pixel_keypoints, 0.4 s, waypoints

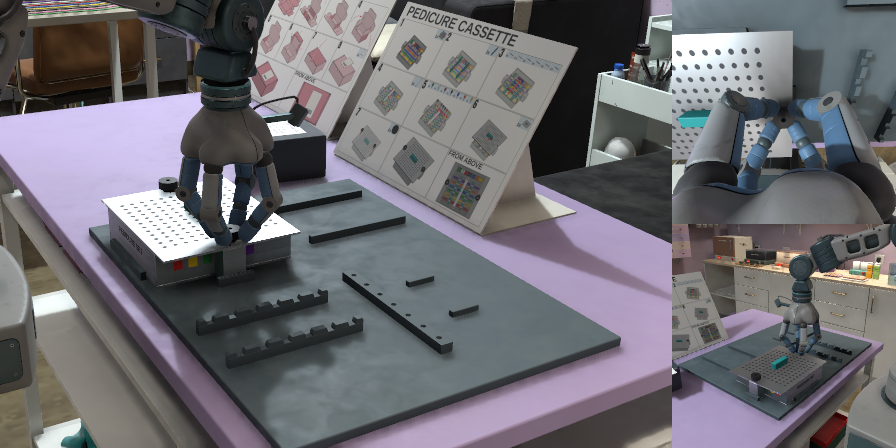R -133 4 1166, -2 92 39, -27 37 -89, 22, tips 0 -21 156, 20 0 156, 0 20 156, -20 0 156. Base. Camera 544, 2 -92 -39

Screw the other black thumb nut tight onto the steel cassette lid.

R390368500405495501380515499t500496500i505500500m500505500r495500500 B500500500
